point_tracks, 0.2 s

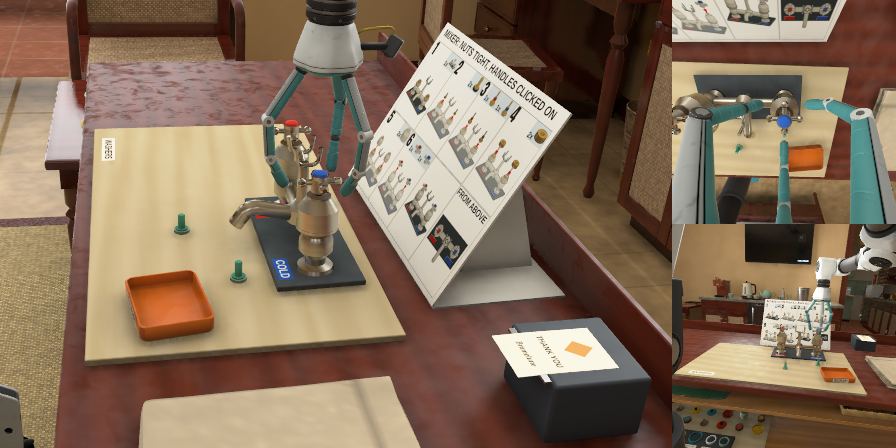R -18 -61 1156, -6 89 45, -27 43 -86, 76, tips 0 -42 199, 36 21 200, -43 25 200. Base. Camera 626, 6 -89 -45
0: (326.0, 85.7, 1.102)
1: (331.4, 161.5, 1.198)
2: (310.1, 190.0, 1.115)
3: (0.000, -0.042, 0.199)
4: (0.036, 0.021, 0.200)
5: (-0.043, 0.025, 0.200)
base: (0.000, 0.000, 0.000)

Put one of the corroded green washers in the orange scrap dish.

0: (325.8, 78.0, 1.097)
1: (331.0, 155.1, 1.192)
2: (310.3, 182.4, 1.111)
3: (0.000, -0.042, 0.200)
4: (0.036, 0.021, 0.199)
5: (-0.039, 0.022, 0.200)
